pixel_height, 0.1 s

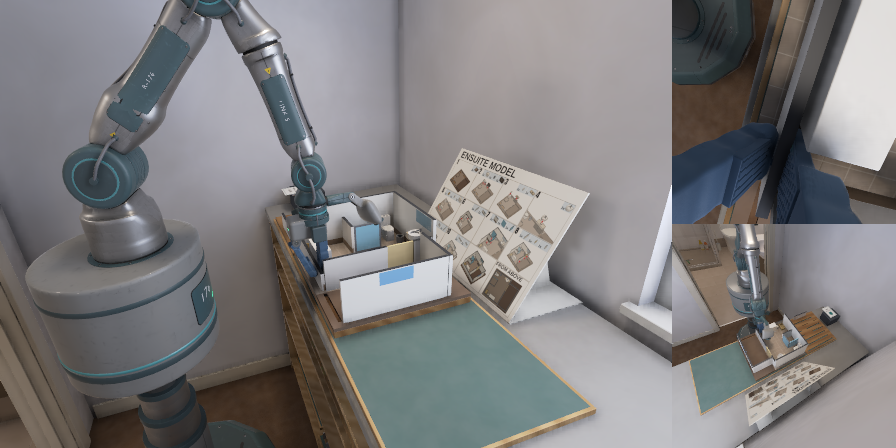R -74 493 834, 1 100 0, 95 -1 30, 7. Base. Camera 562, -3 41 91, 100 7 0

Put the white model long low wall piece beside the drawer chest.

R319272067500500500493 B500500500
